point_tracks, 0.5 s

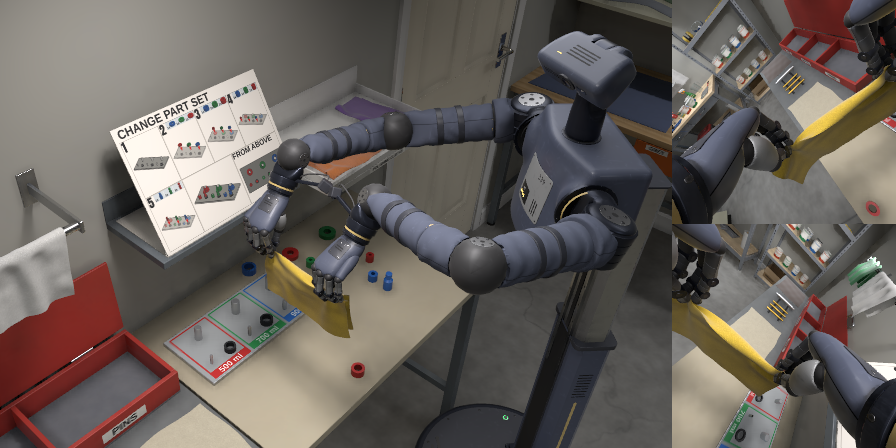R -147 60 1579, -4 78 62, -58 49 -65, 0, tips 16 38 125, 21 50 126, 4 47 125, -12 47 122, -27 49 110. L -16 141 1489, -4 78 62, 75 -39 53, 0, tips 15 -45 122, 22 -56 126, 5 -53 124, -13 -48 122, -27 -50 109. Base. Camera 1431, 4 -79 -62
0: (267.8, 207.3, 1.505)
1: (271.9, 247.8, 1.586)
2: (266.1, 252.4, 1.573)
3: (0.016, 0.038, 0.125)
4: (0.021, 0.050, 0.126)
5: (0.004, 0.047, 0.125)
6: (-0.012, 0.047, 0.122)
7: (-0.027, 0.049, 0.110)
10: (329.0, 246.7, 1.414)
11: (330.8, 287.9, 1.495)
12: (323.6, 292.1, 1.484)
13: (0.015, -0.045, 0.122)
14: (0.022, -0.056, 0.126)
15: (0.005, -0.053, 0.124)
16: (-0.013, -0.048, 0.122)
17: (-0.027, -0.050, 0.109)
base: (0.000, 0.000, 0.000)

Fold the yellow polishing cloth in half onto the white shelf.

0: (273.8, 191.2, 1.496)
1: (275.2, 234.3, 1.573)
2: (269.0, 238.4, 1.559)
3: (0.021, 0.078, 0.101)
4: (0.018, 0.026, 0.113)
5: (0.005, 0.035, 0.118)
10: (332.5, 231.4, 1.401)
11: (332.3, 275.7, 1.477)
12: (324.8, 279.3, 1.466)
13: (0.020, -0.077, 0.103)
14: (0.019, -0.033, 0.115)
15: (0.005, -0.043, 0.119)
16: (-0.013, -0.049, 0.122)
17: (-0.027, -0.051, 0.109)
